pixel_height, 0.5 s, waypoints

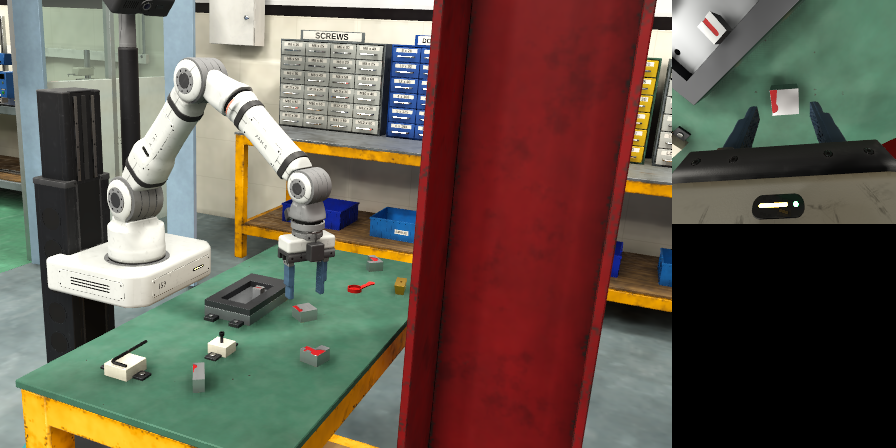R -40 510 1316, 0 100 1, 85 0 53, 62. Base. Camera 573, 1 27 96, 100 -5 0

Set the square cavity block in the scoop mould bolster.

R304304030500502500487 B500500500
